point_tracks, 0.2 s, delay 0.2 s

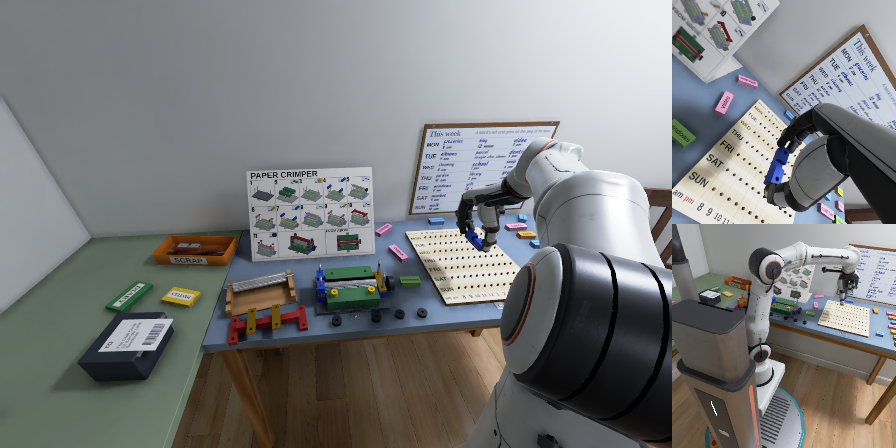R 395 33 725, 18 81 56, -14 -54 83, 66, tips 22 21 177, 34 108 178, 9 109 178, -14 60 80, -31 60 72. Base. Camera 577, 0 -84 -54
0: (480.6, 197.8, 0.658)
1: (484.2, 243.8, 0.689)
2: (466.1, 226.2, 0.761)
3: (0.022, 0.021, 0.177)
4: (0.034, 0.108, 0.178)
5: (0.009, 0.109, 0.178)
6: (-0.014, 0.060, 0.080)
7: (-0.031, 0.060, 0.072)
base: (0.000, 0.000, 0.000)

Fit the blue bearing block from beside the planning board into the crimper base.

0: (446.4, 201.6, 0.639)
1: (449.7, 247.4, 0.675)
2: (437.4, 231.9, 0.735)
3: (0.022, 0.037, 0.175)
4: (0.033, 0.100, 0.177)
5: (0.009, 0.100, 0.176)
6: (-0.014, 0.061, 0.080)
